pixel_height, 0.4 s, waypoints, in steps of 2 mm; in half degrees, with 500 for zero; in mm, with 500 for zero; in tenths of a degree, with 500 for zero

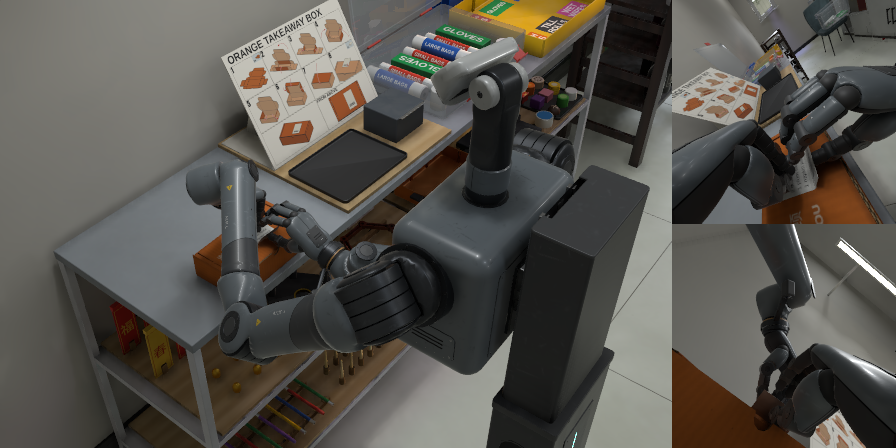R -163 1111 1301, -74 35 57, -28 -94 21, 22, tips 17 27 124, 25 65 125, 6 65 124, -14 65 121. L -202 1126 1328, 1 100 4, -45 4 -89, 0, tips 15 -40 120, 24 -52 125, 6 -51 125, -13 -51 121. Base. Camera 2002, -1 65 76, 100 2 0

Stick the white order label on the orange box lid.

R269228445500500500498t500502499i500500500m500500500r500500500 L252228436499500500500t504469482i498519489m500509495r499499500 B500500500
